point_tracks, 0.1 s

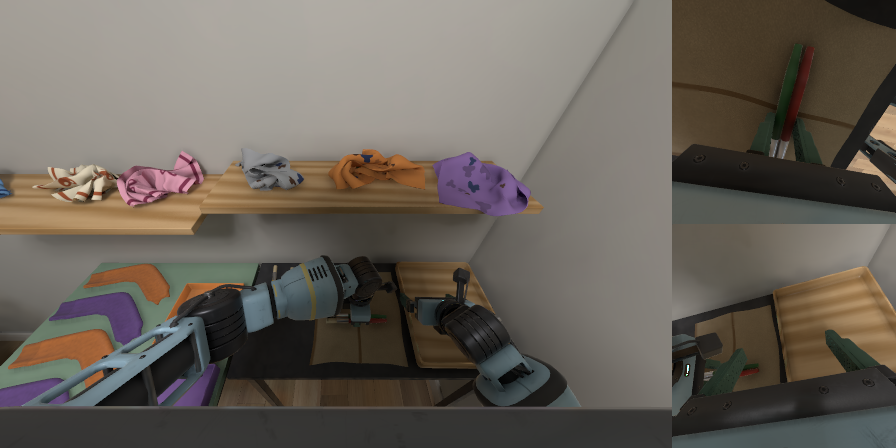R 235 194 583, 0 5 100, 100 2 0, 110. L 60 276 664, -1 74 67, 0 67 -74, 27. Base. Head 0 42. Camera 679, 0 -74 -67
0: (448.4, 313.7, 0.463)
1: (400.2, 296.9, 0.583)
2: (450.2, 297.9, 0.583)
10: (358.8, 294.9, 0.583)
11: (355.9, 324.2, 0.646)
12: (354.9, 308.8, 0.681)
base: (0.000, 0.000, 0.000)
head: (0.001, 0.733)

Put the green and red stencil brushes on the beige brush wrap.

0: (448.4, 313.6, 0.463)
1: (400.2, 296.9, 0.583)
2: (450.2, 297.8, 0.583)
10: (360.2, 296.1, 0.587)
11: (357.2, 324.6, 0.651)
12: (356.2, 310.2, 0.683)
